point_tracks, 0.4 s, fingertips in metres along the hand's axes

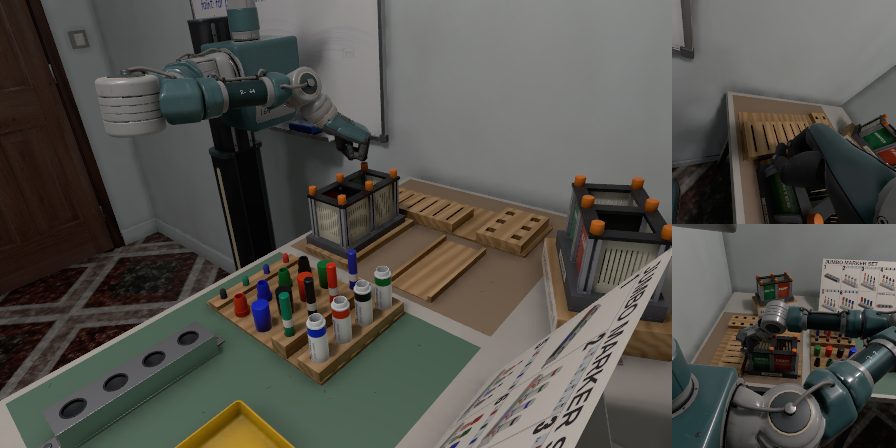R 41 -132 1027, 7 84 53, 99 -13 6, 0, tips 35 65 102, 20 42 63, 5 40 64, -10 38 58, -22 38 54. Base. Camera 490, -8 -88 -46
0: (350.0, 115.1, 0.963)
1: (348.6, 166.2, 1.026)
2: (357.2, 165.2, 1.027)
3 thumb: (0.035, 0.065, 0.102)
4 index: (0.020, 0.042, 0.063)
5 middle: (0.005, 0.040, 0.064)
6 ring: (-0.010, 0.038, 0.058)
7 little: (-0.022, 0.038, 0.054)
base: (0.000, 0.000, 0.000)

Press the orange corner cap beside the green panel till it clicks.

0: (350.0, 120.4, 0.968)
1: (348.8, 170.9, 1.031)
2: (357.3, 169.8, 1.033)
4 index: (0.020, 0.041, 0.064)
6 ring: (-0.010, 0.037, 0.059)
